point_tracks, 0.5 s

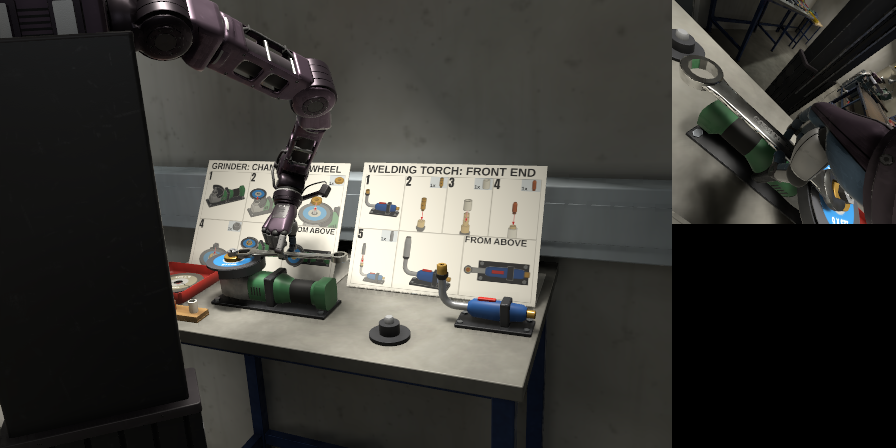R -106 74 1320, 6 96 29, -34 29 -90, 10, tips 15 23 90, 15 54 91, 6 37 53, -9 36 47, -18 35 43. Base. Camera 550, -7 -96 -29
0: (281.5, 203.8, 1.286)
1: (289.2, 254.7, 1.333)
2: (283.6, 259.4, 1.306)
3: (0.015, 0.023, 0.090)
4: (0.015, 0.054, 0.091)
5: (0.006, 0.037, 0.053)
6: (-0.009, 0.036, 0.047)
7: (-0.018, 0.035, 0.043)
base: (0.000, 0.000, 0.000)

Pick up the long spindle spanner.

0: (280.4, 204.6, 1.287)
1: (287.2, 256.2, 1.330)
2: (283.5, 259.4, 1.312)
3: (0.015, 0.029, 0.088)
4: (0.016, 0.047, 0.088)
